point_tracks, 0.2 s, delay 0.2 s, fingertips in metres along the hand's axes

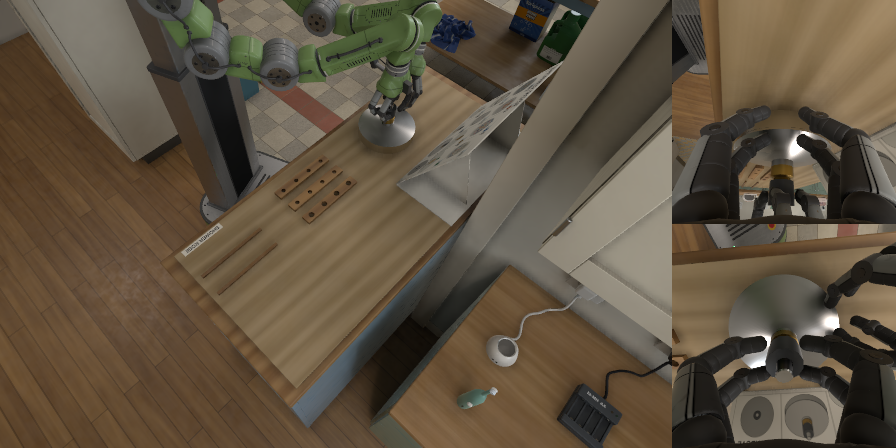R 153 -322 1174, -2 49 87, 73 -59 35, 31, tips 19 -24 130, 18 23 131, -18 24 131, -18 -23 131. L 192 -375 1256, -20 79 59, 91 36 -18, 30, tips 18 23 146, 18 -23 147, -18 -23 147, -18 24 146. Base. Camera 1835, 2 -49 -87
0: (394.0, 77.6, 1.070)
1: (382.0, 115.5, 1.165)
2: (394.2, 106.7, 1.183)
3 thumb: (0.019, -0.024, 0.130)
4 index: (0.018, 0.023, 0.131)
5 middle: (-0.018, 0.024, 0.131)
6 ring: (-0.018, -0.023, 0.131)
10: (409.1, 61.3, 1.185)
11: (405.0, 103.5, 1.251)
12: (389.6, 98.5, 1.260)
13 thumb: (0.018, 0.023, 0.146)
14 index: (0.018, -0.023, 0.147)
15 middle: (-0.018, -0.023, 0.147)
16 ring: (-0.018, 0.024, 0.146)
base: (0.000, 0.000, 0.000)

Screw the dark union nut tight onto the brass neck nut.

0: (394.2, 77.4, 1.069)
1: (389.8, 117.8, 1.161)
2: (386.7, 104.2, 1.187)
4 index: (0.018, 0.024, 0.131)
5 middle: (-0.018, 0.024, 0.130)
6 ring: (-0.018, -0.024, 0.131)
10: (408.6, 62.4, 1.188)
11: (404.7, 104.5, 1.254)
12: (389.3, 99.4, 1.264)
15 middle: (-0.018, -0.024, 0.148)
16 ring: (-0.018, 0.024, 0.147)
